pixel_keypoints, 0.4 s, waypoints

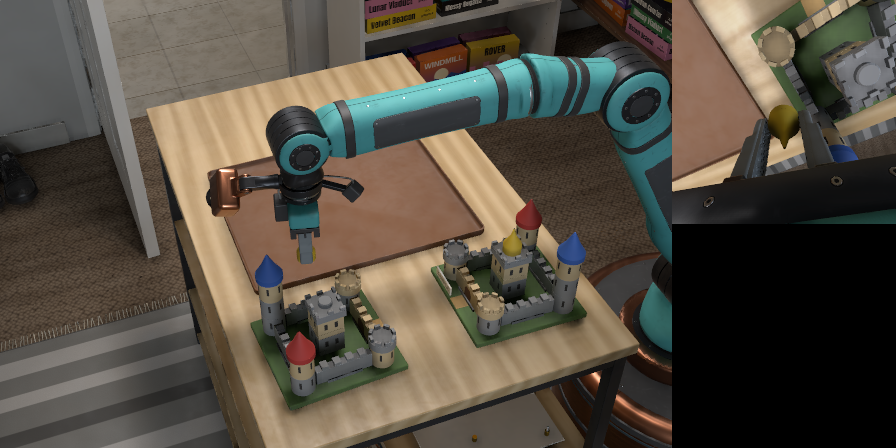R -51 41 1499, 3 75 67, 10 66 -74, 31. Camera 1165, -4 -75 -66

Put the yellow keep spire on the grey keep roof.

R482501448485572448487598453
